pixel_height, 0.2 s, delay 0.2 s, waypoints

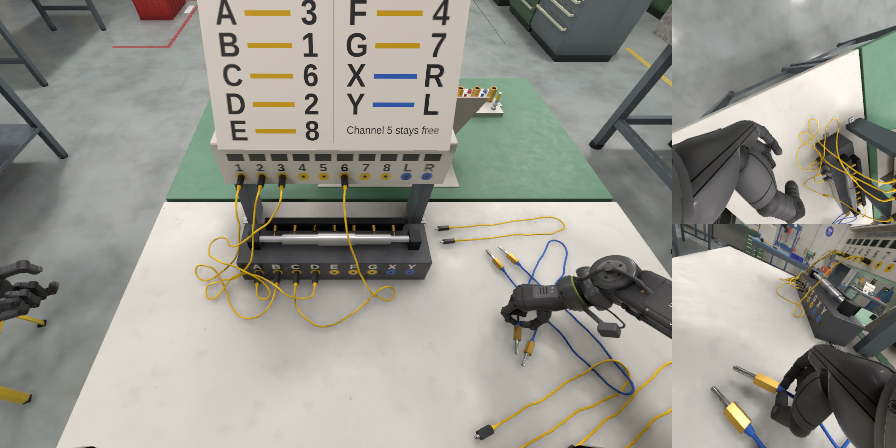R 377 653 232, -8 97 -25, -91 3 42, 0, tips 14 30 90, 16 45 92, 6 38 53, -9 35 48, -18 35 43. L -441 438 230, 92 16 36, 18 -98 0, 23, tips 14 -15 91, 14 -64 92, 6 -37 62, -8 -34 55, -18 -33 50. Base. Head 0 53. Camera 677, 0 80 61, 100 0 0

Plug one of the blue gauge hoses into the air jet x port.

R515323026499500500500t501507497i501493497m500500500r500501499l501499500 L051276239499500500501t500501501i500500500m500500500r500500499l500500500 B500500500
